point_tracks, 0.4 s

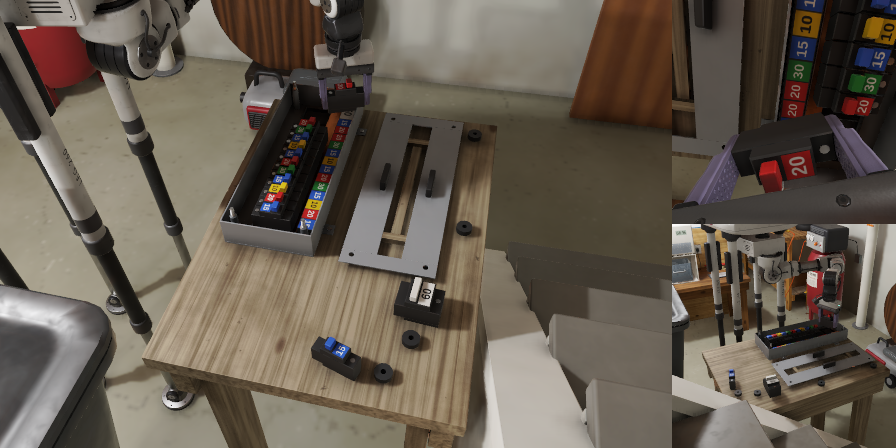R 20 -256 1216, 4 67 74, -99 12 -5, 75. Base. Camera 856, -4 -67 -74
0: (342.6, 47.0, 1.126)
1: (367.6, 96.2, 1.218)
2: (321.7, 101.3, 1.213)
base: (0.000, 0.000, 0.000)

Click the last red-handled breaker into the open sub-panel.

0: (306.5, 46.3, 1.147)
1: (330.5, 99.4, 1.228)
2: (291.2, 95.1, 1.244)
